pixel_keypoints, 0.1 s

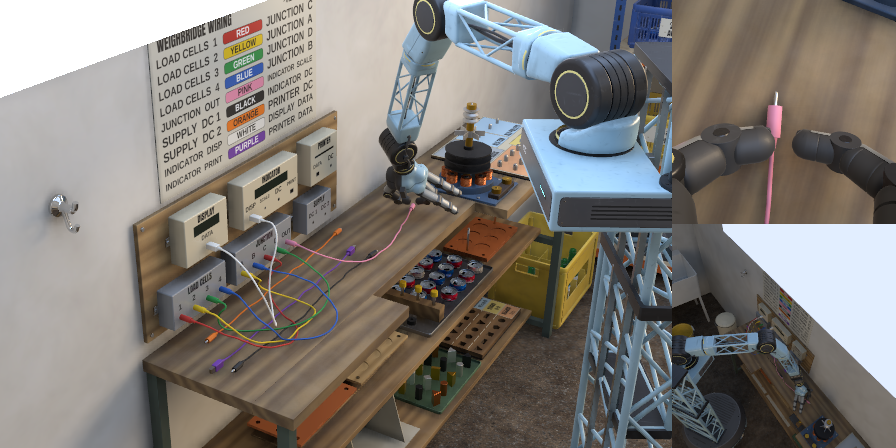R 223 -63 2811, 22 53 82, 96 5 -28, 12, tips 0 -19 158, 30 124 158, 0 16 160, -30 124 157. Base. Camera 2041, 1 -89 -45

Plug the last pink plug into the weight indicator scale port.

R569435502568470503582470502t500500500i500501499m500500500r500500500 B500500500
